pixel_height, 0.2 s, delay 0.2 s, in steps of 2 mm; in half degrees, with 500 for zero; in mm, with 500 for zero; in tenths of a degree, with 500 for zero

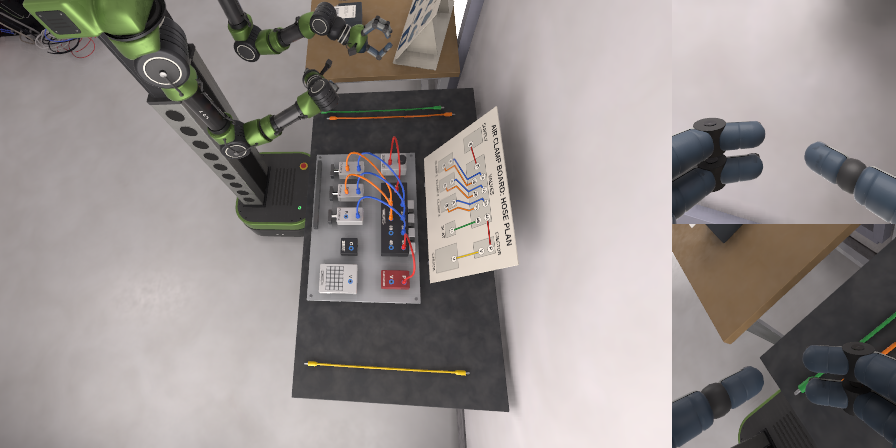R -155 998 918, 15 74 65, 78 32 -54, 24, tips 0 -21 129, 12 20 130, -12 20 130. L 86 848 930, 95 -15 -28, 10 98 -16, 24, tips 0 22 130, 12 -20 131, -12 -20 131. Base. Camera 2014, -11 94 33, 99 11 0

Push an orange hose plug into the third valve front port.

R329085496483514515499t500500501i500500500m500500500 L404053553540513512501t500500500i500500500m500500500 B500500500
